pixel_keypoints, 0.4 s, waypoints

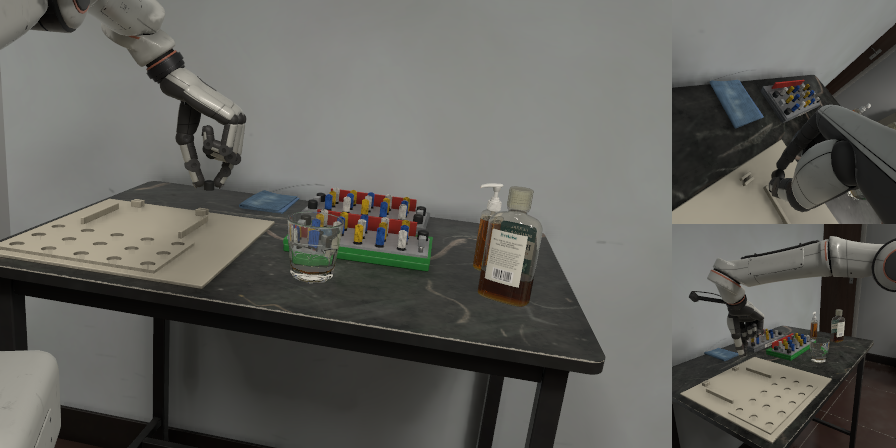R -228 -85 1112, -9 97 24, 96 2 28, 3, tips 21 48 177, 23 84 178, 9 62 98, -14 58 87, -30 57 79. Base. Camera 1078, 9 -96 -27

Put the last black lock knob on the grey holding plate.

R422331469412433470422434470t501506498i501495499m500500499r500500499l500500500 B500500500
